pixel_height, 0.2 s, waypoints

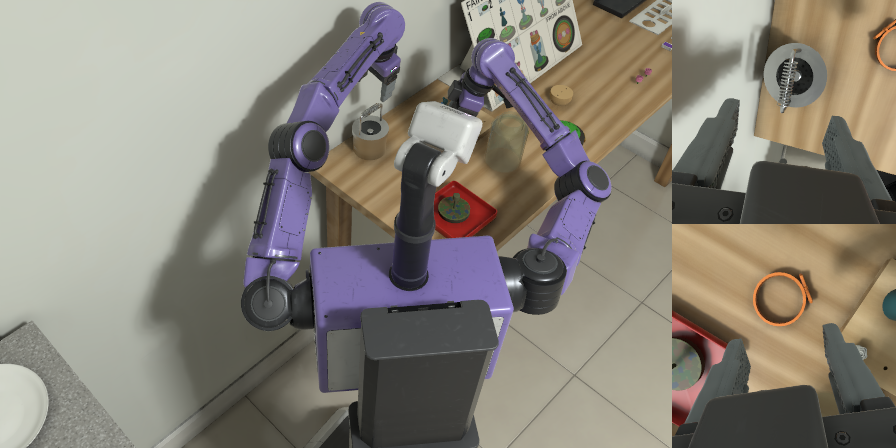R 267 1170 1300, -33 94 4, 10 0 100, 60. L 83 1074 1332, -3 96 28, 68 23 -70, 69. Base. Camera 1302, 0 76 65, 100 0 0

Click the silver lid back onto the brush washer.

done
